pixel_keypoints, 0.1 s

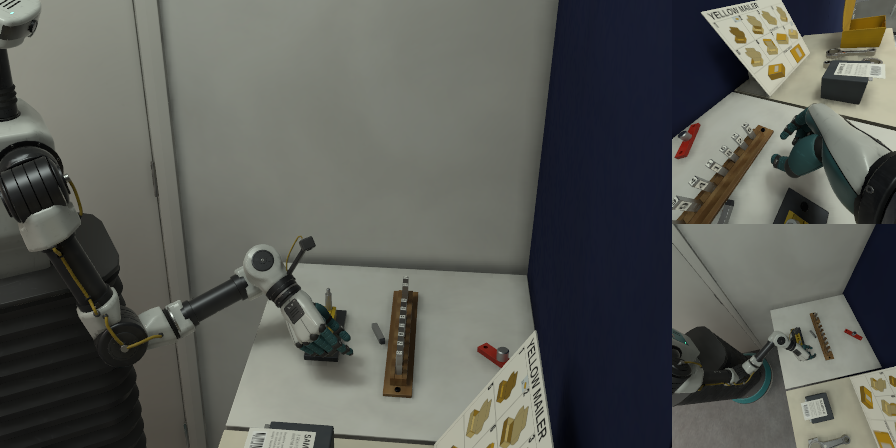R 19 231 1657, 73 56 39, 9 48 -87, 16, tips 15 25 125, 15 68 126, 6 43 74, -10 40 66, -21 39 59. Base. Camera 1081, -1 -88 -48

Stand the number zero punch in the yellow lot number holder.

R472619497509660506515678504t500500500i500501500m500500500r500500500l500500500 B500500500
